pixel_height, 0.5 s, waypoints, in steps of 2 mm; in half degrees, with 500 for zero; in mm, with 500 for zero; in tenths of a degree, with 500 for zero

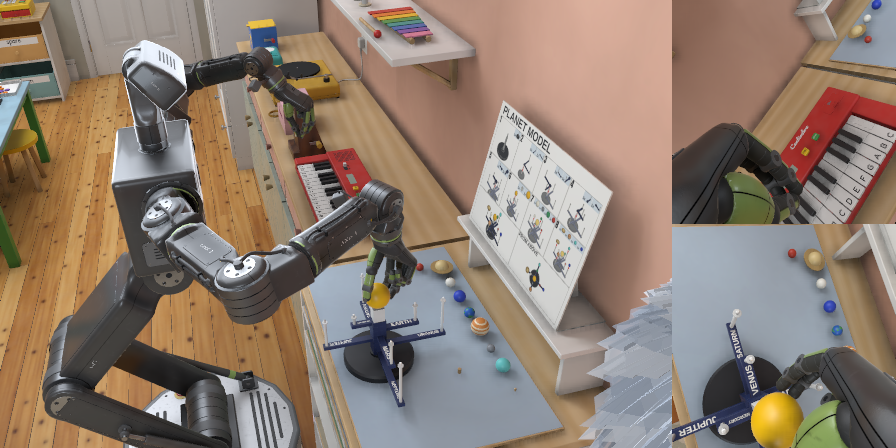R 40 838 1035, -29 89 -35, 56 45 69, 60, tips 15 10 124, 24 84 125, 6 85 125, -10 41 66, -21 39 60. L -141 787 1690, 0 100 0, -98 0 20, 0, tips 15 -43 124, 24 -51 125, 5 -51 125, -10 -41 61, -22 -40 55. Base. Camera 1802, -3 54 84, 100 5 0

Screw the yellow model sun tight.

R376292482500364499501t500499500i500500500m500500500r500500500l500500500 L299132507500500500501t500497499i500502500m501502499r500500500l501500499 B500500500
